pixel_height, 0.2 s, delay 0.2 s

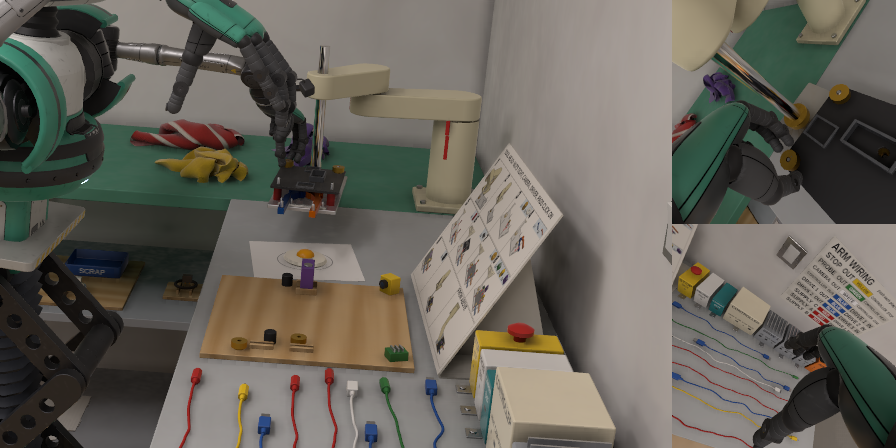R -95 257 1175, 0 100 0, 100 0 -7, 96, tips 15 -12 123, 21 106 124, 4 106 125, -13 107 122, -28 104 102. L -52 577 2204, 1 100 0, -49 0 -87, 31, tips 16 -24 124, 24 -69 125, 6 -70 125, -9 -39 60, -21 -40 55. Base. Camera 713, 2 31 95, 100 -8 0

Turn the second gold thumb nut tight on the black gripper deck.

R228107456t500500500i500500500m500500500r500500500l500500500 L287157135499401501501t500500500i500499500m500500500r499499505l500501505 B500500500
